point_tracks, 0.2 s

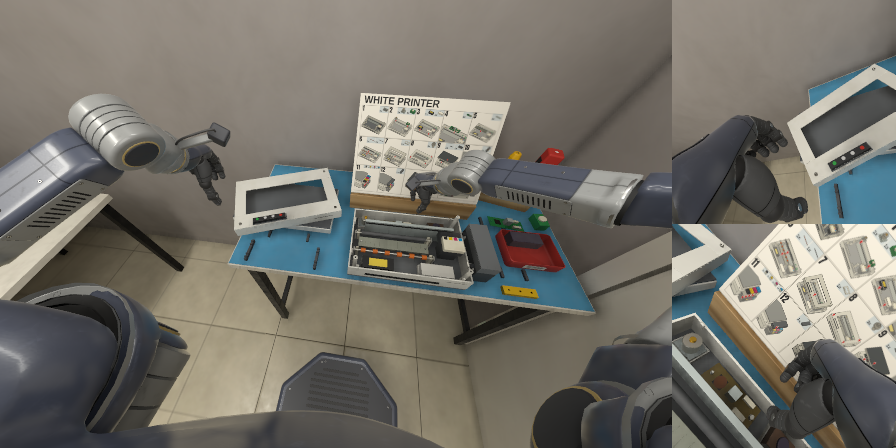R 242 -62 675, 3 61 80, -15 -78 60, 20, tips 15 22 124, 15 71 126, 6 43 74, -10 40 66, -21 39 60. L -272 -86 515, 4 57 82, 24 79 -56, 68, tips 15 -5 124, 21 -88 126, 3 -88 126, -12 -88 122, -27 -90 109. Base. Camera 1432, 0 -60 -80
0: (427.4, 170.8, 0.579)
1: (417.9, 207.2, 0.663)
2: (413.1, 197.5, 0.687)
3: (0.015, 0.022, 0.124)
4: (0.015, 0.071, 0.126)
5: (0.006, 0.043, 0.074)
6: (-0.010, 0.040, 0.066)
7: (-0.021, 0.039, 0.060)
10: (186.1, 139.5, 0.416)
11: (215.6, 199.3, 0.490)
12: (217.8, 172.6, 0.539)
13: (0.015, -0.005, 0.124)
14: (0.021, -0.088, 0.126)
15: (0.003, -0.088, 0.126)
16: (-0.012, -0.088, 0.122)
17: (-0.027, -0.090, 0.109)
base: (0.000, 0.000, 0.000)

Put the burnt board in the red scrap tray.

0: (424.7, 171.5, 0.583)
1: (416.7, 207.1, 0.668)
2: (409.1, 198.1, 0.690)
3: (0.015, 0.023, 0.124)
4: (0.015, 0.072, 0.125)
6: (-0.010, 0.041, 0.066)
7: (-0.021, 0.039, 0.059)
10: (186.3, 139.7, 0.416)
11: (215.7, 199.5, 0.490)
12: (217.9, 172.8, 0.540)
15: (0.004, -0.088, 0.126)
16: (-0.012, -0.089, 0.122)
17: (-0.028, -0.091, 0.109)
